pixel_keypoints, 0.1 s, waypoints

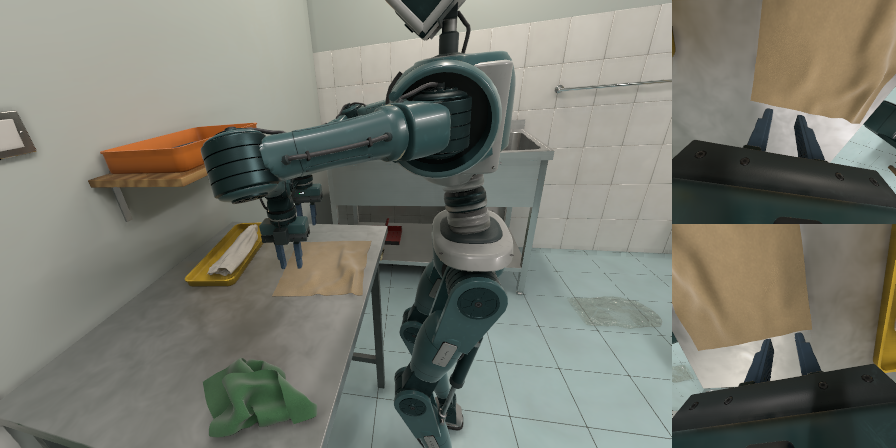R -92 -9 1026, 10 91 41, -99 4 15, 31. L -114 100 803, 10 90 42, 99 -4 -14, 31. Base. Camera 1330, -10 -90 -42

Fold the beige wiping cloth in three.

R461462520474511520460512520 L439516529457575528437576527 B500500500
